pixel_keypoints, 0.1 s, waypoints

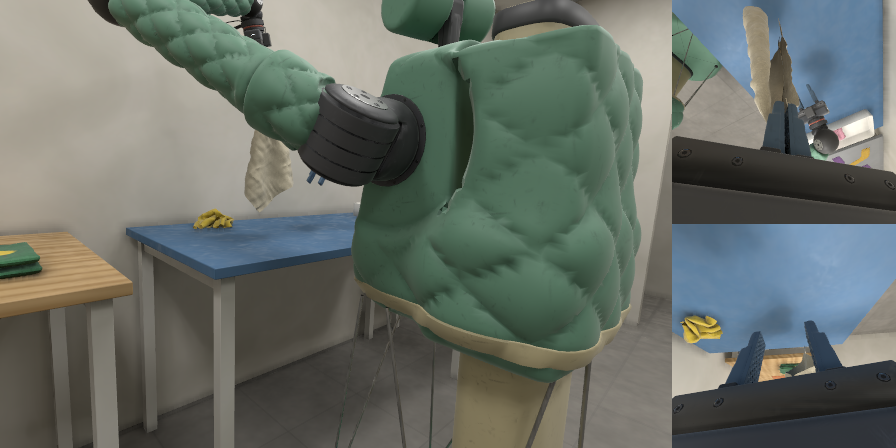R -77 -163 1421, -43 86 -27, 77 20 -61, 47. L -235 -478 1206, 15 94 32, -3 -32 95, 2. Base. Camera 1040, 4 -99 -14

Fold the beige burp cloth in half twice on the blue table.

R493395500471429497484433496 L418214500427276496425275504 B500501500
